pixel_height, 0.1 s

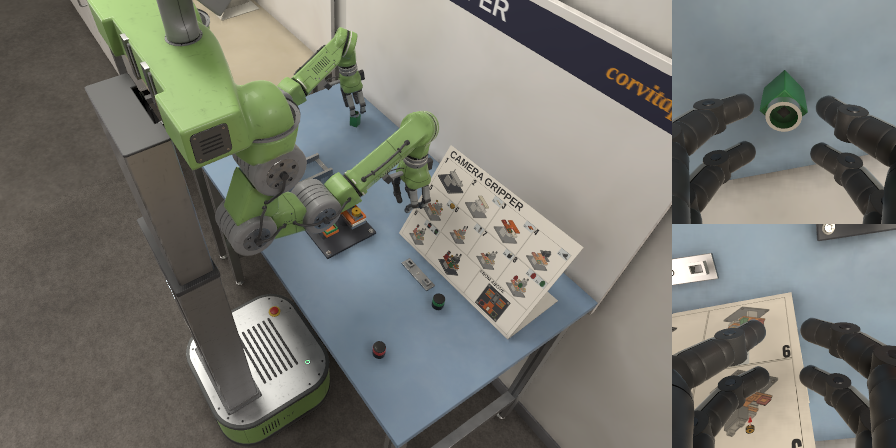R 187 1031 943, 0 100 0, -45 1 89, 22, tips 18 -19 147, 18 19 146, -18 19 146, -18 -19 146. L 51 1099 1448, 14 99 4, -28 0 96, 40, tips 19 28 146, 18 -28 147, -18 -28 146, -18 28 146. Base. Camera 1174, -1 77 64, 100 1 0

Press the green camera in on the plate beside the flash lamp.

R408201143500500500501i500501501m500501500r500499500 L353108069500500500497t500498500i500503500m500502500r500498500
